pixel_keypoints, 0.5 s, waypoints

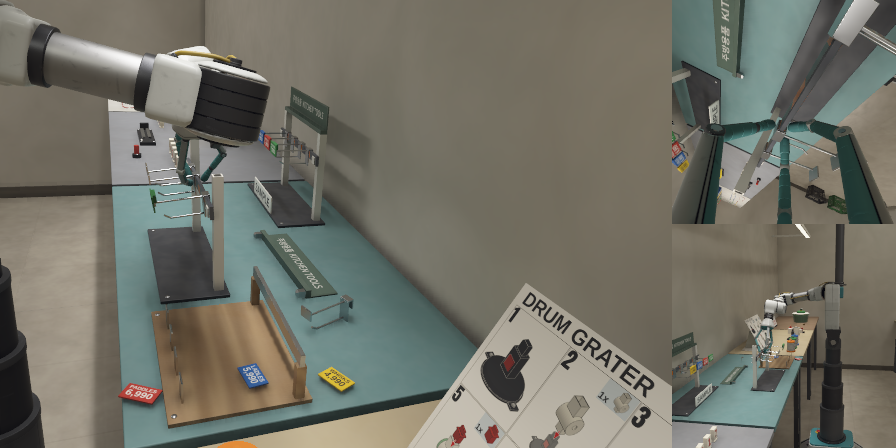R -325 -105 1267, -19 64 74, -96 5 -29, 21, tips 0 -22 199, 12 7 197, -12 9 198. Base. Camera 589, 9 -93 -37

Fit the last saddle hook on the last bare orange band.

R357364492369423494346424492t500502501i506503502m494502502 B500500500
